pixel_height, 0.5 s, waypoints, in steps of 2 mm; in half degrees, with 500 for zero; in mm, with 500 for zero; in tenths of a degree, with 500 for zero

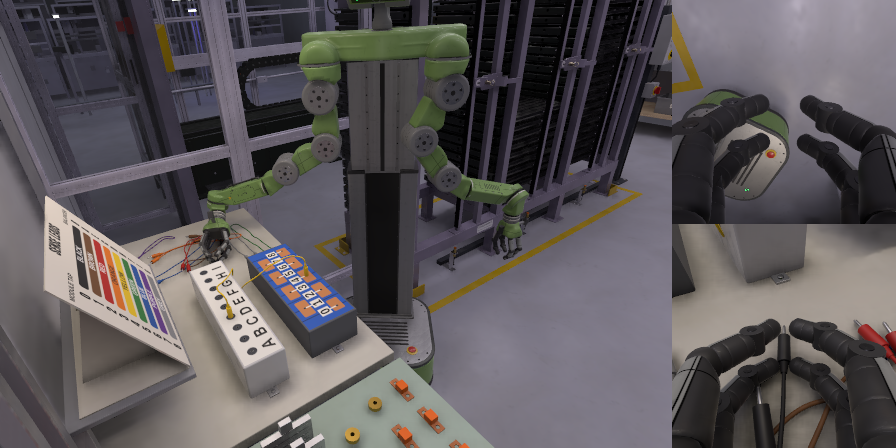R -460 739 1137, 10 42 -90, -99 0 -11, 6, tips 18 -10 147, 18 12 146, -18 12 147, -18 -12 146. L 627 917 1332, 1 100 0, 37 0 -93, 24, tips 18 20 146, 18 -20 147, -18 -20 147, -18 20 147. Base. Camera 1586, -3 49 87, 100 6 0

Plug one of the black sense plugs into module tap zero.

R214256423500500500494t500509500i500492501m500498500r500501500 L504252335500500500499i500500500m500500500r500500500 B500500500
